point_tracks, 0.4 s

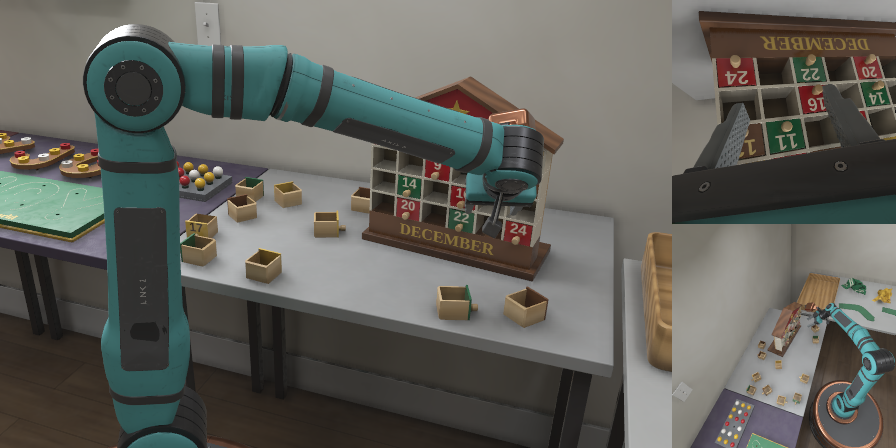R 283 -30 1217, 7 31 95, -100 -4 9, 70. Base. Camera 671, 1 -90 -43
0: (501.3, 182.5, 1.104)
1: (515.4, 207.5, 1.214)
2: (465.5, 205.6, 1.221)
base: (0.000, 0.000, 0.000)

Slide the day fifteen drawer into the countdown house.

0: (561.8, 232.6, 1.069)
1: (548.4, 256.8, 1.188)
2: (504.4, 264.4, 1.162)
